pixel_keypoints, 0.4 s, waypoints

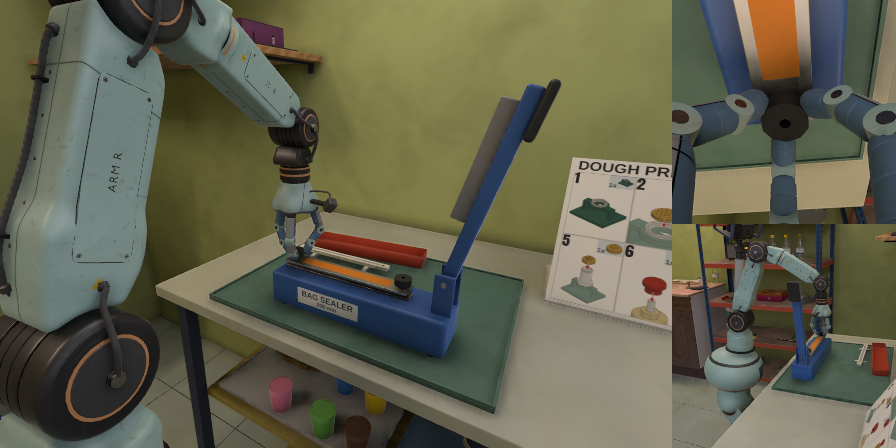R -83 54 762, -1 94 33, -92 11 -37, 25, tips 0 -20 146, 18 10 146, -18 10 146. Base. Camera 423, 1 -95 -33

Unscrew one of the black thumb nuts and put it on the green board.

R459454498466533506453540491t500499500i501501500m499501500 B500500500
